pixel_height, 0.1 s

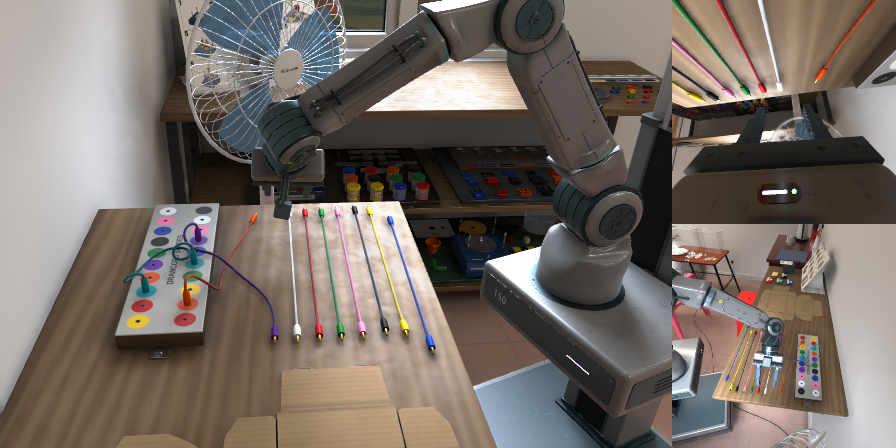R -72 484 955, -7 73 68, -100 -3 -7, 54. Camera 545, 1 50 87, 100 -2 0

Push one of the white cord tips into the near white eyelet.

R288193051504496497500
